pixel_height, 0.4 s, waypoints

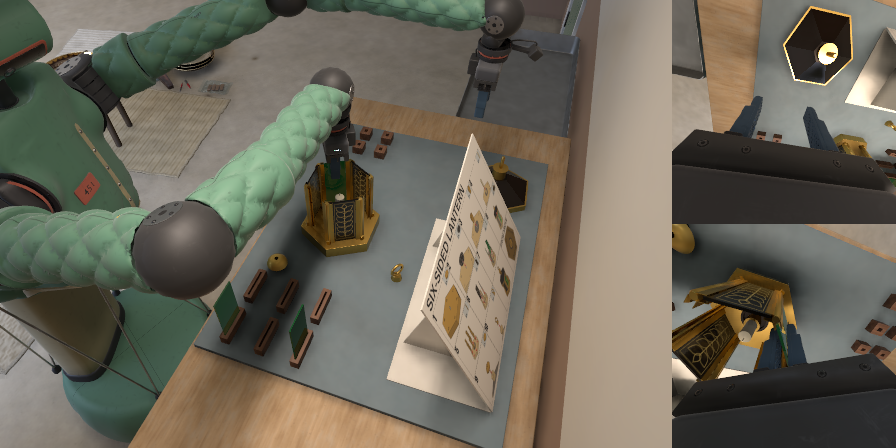R -30 778 842, -1 100 0, -16 0 99, 10. L 311 709 979, 0 100 0, -36 0 -93, 58. Base. Camera 918, -3 75 66, 100 3 0

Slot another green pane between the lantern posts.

R334170139500500500512 L481103208 B500500500
